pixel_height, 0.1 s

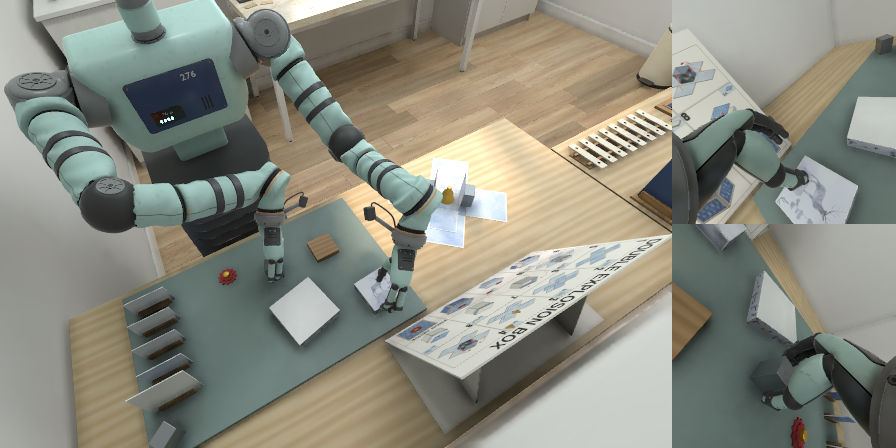R -191 701 402, -25 97 -7, 15 -4 -99, 42, tips 13 12 104, 18 66 105, 3 67 106. L 53 654 309, -36 93 -7, -10 3 99, 51, tips 13 -8 104, 18 -71 105, 4 -71 105. Base. Camera 740, -5 80 60, 100 7 0

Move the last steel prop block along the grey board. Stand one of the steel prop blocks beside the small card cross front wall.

R273265044500500500499t500501500i500500500m500500499 L382291086500500500498t500497500i500501500m500501500 B500500500
